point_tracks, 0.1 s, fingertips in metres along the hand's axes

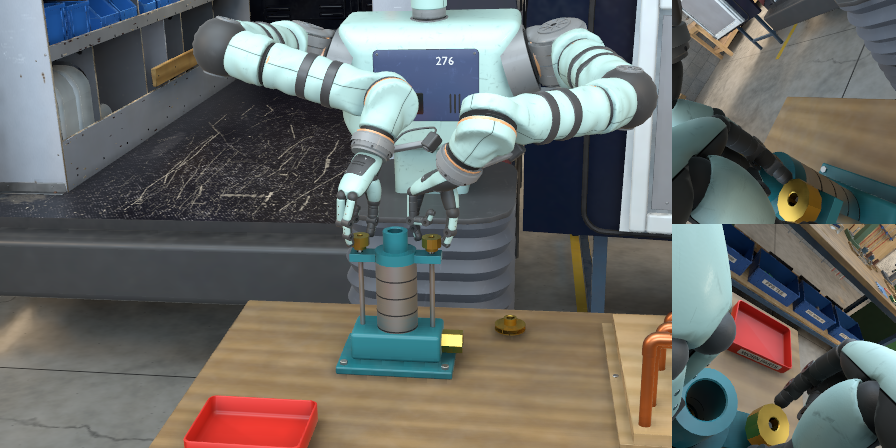R 35 15 1430, 4 95 32, -63 27 -73, 21, tips 13 16 105, 13 63 106, 5 37 62. L 137 18 1411, 4 95 32, 78 17 -60, 21, tips 12 -16 104, 12 -63 105, 6 -37 62. Base. Camera 673, -4 -95 -32
0: (355.9, 152.9, 1.392)
1: (367.5, 229.4, 1.445)
2: (350.1, 237.4, 1.415)
3 thumb: (0.013, 0.016, 0.105)
4 index: (0.013, 0.063, 0.106)
5 middle: (0.005, 0.037, 0.062)
10: (430.2, 153.9, 1.372)
11: (443.2, 238.0, 1.398)
12: (419.0, 232.8, 1.423)
13 thumb: (0.012, -0.016, 0.104)
14 index: (0.012, -0.063, 0.105)
15 middle: (0.006, -0.037, 0.062)
base: (0.000, 0.000, 0.000)

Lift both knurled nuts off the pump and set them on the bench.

0: (355.9, 153.3, 1.392)
1: (367.3, 229.8, 1.444)
2: (350.5, 237.6, 1.415)
3 thumb: (0.013, 0.019, 0.105)
4 index: (0.013, 0.060, 0.106)
10: (430.5, 154.0, 1.371)
11: (443.1, 238.1, 1.397)
12: (419.5, 233.0, 1.422)
13 thumb: (0.012, -0.018, 0.104)
14 index: (0.012, -0.060, 0.105)
